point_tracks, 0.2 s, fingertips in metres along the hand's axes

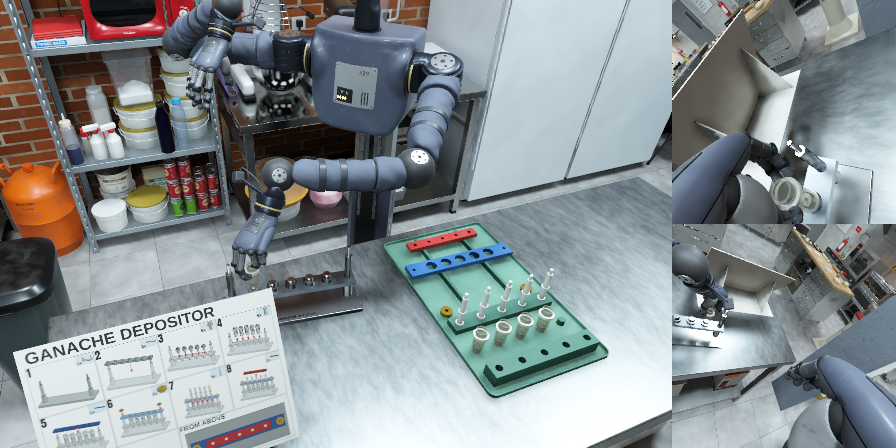R -299 -324 1262, -2 80 60, -40 55 -74, 96, tips 15 -12 123, 21 106 124, 4 106 125, -13 107 122, -28 104 102. L -192 99 1131, -1 80 60, 51 -51 69, 28, tips 15 -24 124, 23 -67 125, 6 -68 125, -10 -43 56, -22 -42 51. Base. Camera 914, 2 -80 -60
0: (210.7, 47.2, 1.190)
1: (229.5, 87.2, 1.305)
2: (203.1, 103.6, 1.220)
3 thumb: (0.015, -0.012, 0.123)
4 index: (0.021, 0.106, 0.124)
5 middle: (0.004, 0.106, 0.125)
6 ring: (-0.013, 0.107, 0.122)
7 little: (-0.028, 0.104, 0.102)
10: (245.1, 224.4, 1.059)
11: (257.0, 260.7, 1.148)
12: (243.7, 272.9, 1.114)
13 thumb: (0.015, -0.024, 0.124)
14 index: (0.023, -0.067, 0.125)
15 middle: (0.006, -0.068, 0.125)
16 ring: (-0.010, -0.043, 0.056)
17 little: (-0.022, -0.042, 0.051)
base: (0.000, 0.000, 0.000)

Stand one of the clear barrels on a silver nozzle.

0: (210.7, 47.2, 1.190)
1: (229.5, 87.1, 1.305)
2: (203.1, 103.6, 1.220)
10: (245.1, 225.4, 1.060)
11: (254.9, 263.5, 1.143)
12: (245.9, 271.8, 1.121)
13 thumb: (0.015, -0.034, 0.122)
14 index: (0.023, -0.062, 0.124)
15 middle: (0.006, -0.062, 0.123)
16 ring: (-0.010, -0.043, 0.055)
17 little: (-0.021, -0.042, 0.051)
